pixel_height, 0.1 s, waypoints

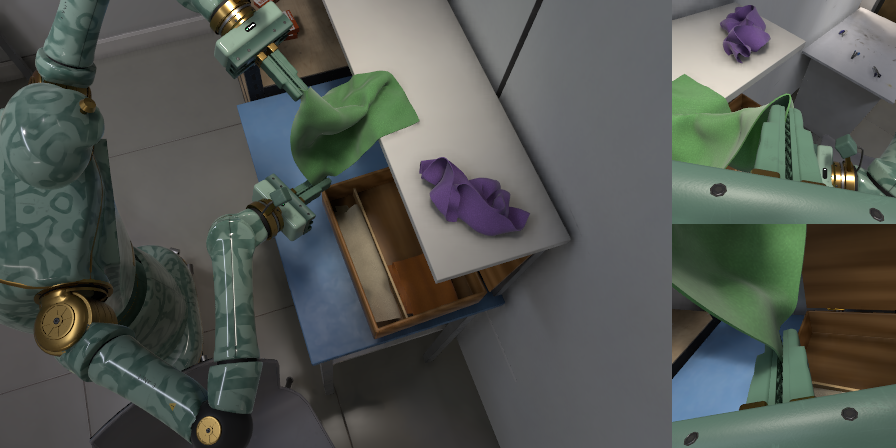R -25 899 469, 70 29 65, 68 1 -73, 2. L -58 677 509, 67 38 -64, -69 0 -72, 2. Base. Camera 1144, 0 92 40, 100 0 0

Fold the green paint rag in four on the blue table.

R321181245499501500499 L295088468500501500499 B487511528
